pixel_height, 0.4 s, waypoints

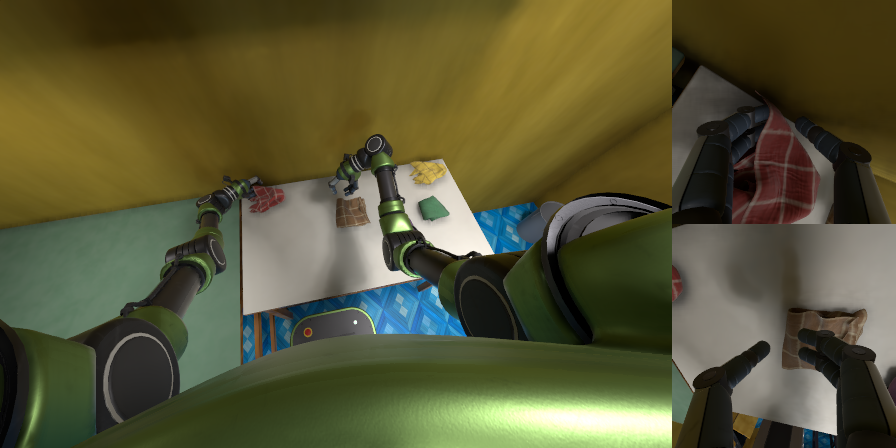R 21 743 525, -24 97 -5, 95 24 19, 30, tips 0 -24 145, 12 23 146, -12 23 146. L -352 821 605, 30 71 64, 61 -66 45, 25, tips 0 21 146, 12 -20 147, -12 -21 147. Base. Head -11 63. Camera 853, 0 89 45, 100 0 0

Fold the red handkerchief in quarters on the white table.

R340190110500500500501t500499500i500501500m500501500 L256186032500500500498t500498500i500503500m500502500 B500500500 E500500
